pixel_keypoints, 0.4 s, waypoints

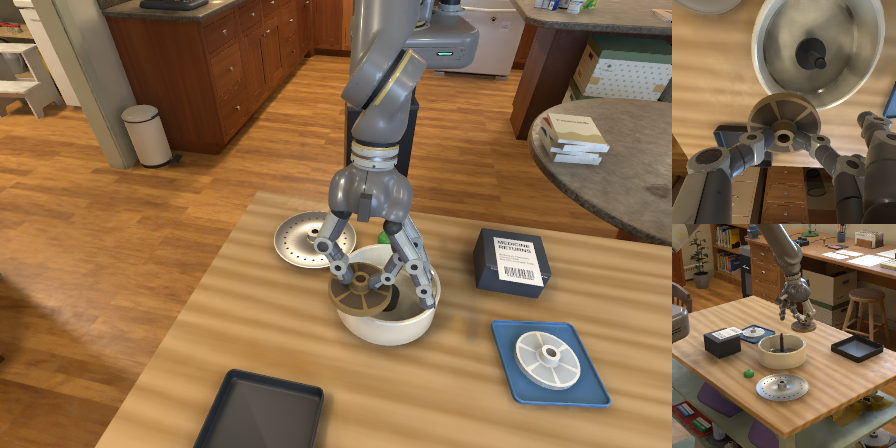R 38 77 556, -6 89 46, 98 14 -16, 21, tips 0 -23 175, 30 98 176, 0 21 177, -30 100 174. Base. Camera 594, 0 -75 -66

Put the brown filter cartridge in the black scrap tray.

R488554441475656443492661447t500523490i500499500m500465482r500498501
